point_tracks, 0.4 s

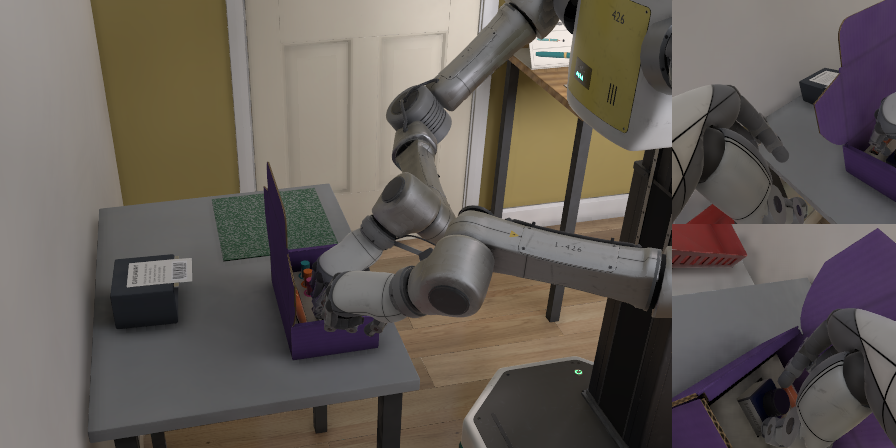R -6 144 1386, -21 70 68, -83 25 -51, 19, tips 15 26 134, 16 76 135, 7 47 75, -11 45 66. L 22 139 1151, -11 57 82, 96 27 -6, 23, tips 14 -23 134, 16 -78 136, 7 -47 80, -11 -43 72. Base. Camera 898, 0 -86 -52
0: (346.6, 260.0, 1.304)
1: (340.6, 303.2, 1.395)
2: (321.9, 310.0, 1.376)
3: (0.015, 0.026, 0.134)
4: (0.016, 0.076, 0.135)
5: (0.007, 0.047, 0.075)
6: (-0.011, 0.045, 0.066)
10: (362.4, 277.2, 1.054)
11: (365.3, 324.6, 1.150)
12: (336.0, 316.0, 1.153)
13: (0.014, -0.023, 0.134)
14: (0.016, -0.078, 0.136)
15: (0.007, -0.047, 0.080)
16: (-0.011, -0.043, 0.072)
base: (0.000, 0.000, 0.000)

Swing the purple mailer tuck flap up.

0: (347.8, 244.4, 1.296)
1: (341.8, 289.2, 1.387)
2: (322.4, 296.1, 1.367)
3: (0.015, 0.025, 0.134)
4: (0.016, 0.076, 0.136)
5: (0.007, 0.047, 0.080)
6: (-0.011, 0.044, 0.071)
10: (342.1, 246.7, 1.062)
11: (345.3, 295.9, 1.159)
12: (321.7, 290.9, 1.160)
13: (0.015, -0.028, 0.134)
14: (0.016, -0.071, 0.136)
15: (0.006, -0.047, 0.080)
16: (-0.011, -0.043, 0.071)
